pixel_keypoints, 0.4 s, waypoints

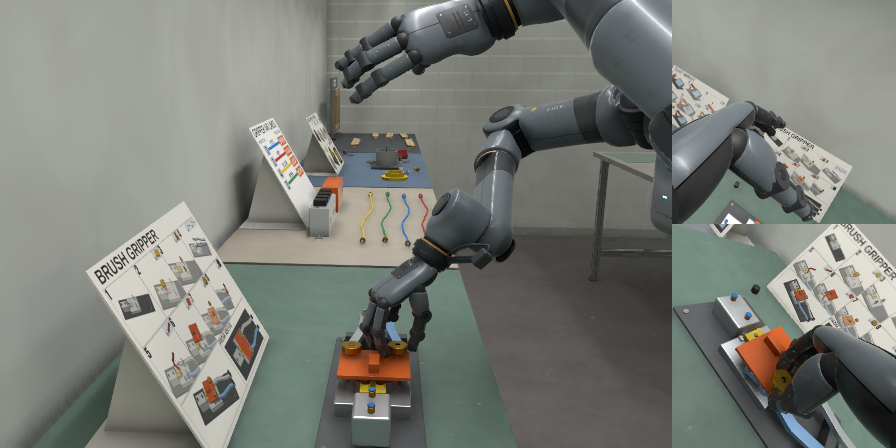R 97 188 1034, 1 97 25, -96 8 -27, 30, tips 17 23 124, 26 70 125, 6 70 124, -13 40 66. L 62 -195 829, -48 37 79, 80 -18 57, 96, tips 17 13 122, 29 -106 123, 6 -107 125, -18 -107 121. Base. Camera 505, 0 -97 -23

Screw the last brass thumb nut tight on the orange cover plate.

R562569501567669511553686489t500500500i500499500m500500500r500500499 L606177499581264499512271499 B500500500
